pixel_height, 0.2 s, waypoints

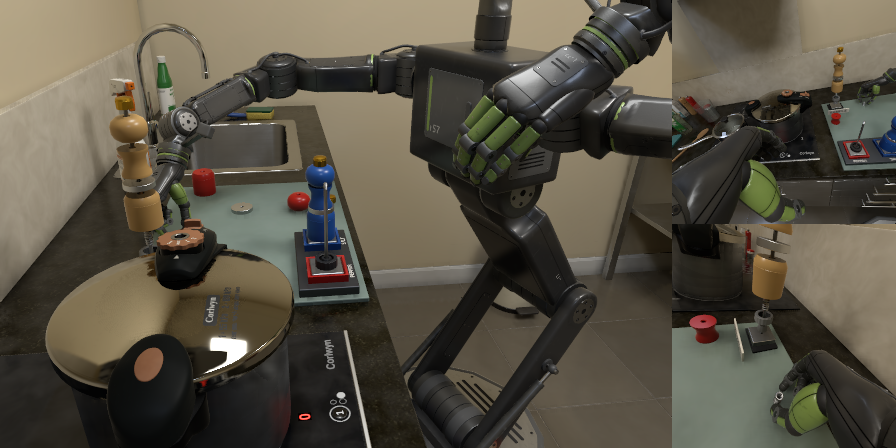R -307 452 875, 30 93 -20, -59 2 -81, 10, tips 15 29 124, 16 63 124, 6 43 73, -10 40 65, -21 39 59. L 180 188 560, -17 92 34, 89 0 45, 70, tips 15 -4 124, 21 -89 125, 4 -89 125, -13 -90 122, -27 -92 108. Base. Camera 487, 0 44 90, 100 0 0

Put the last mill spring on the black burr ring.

R177235031500500500490t500506498i501495498m500500499r500500499l500500499 L492155298500500500501t500500500i500500500m500500500r500500500l500500500 B500500500
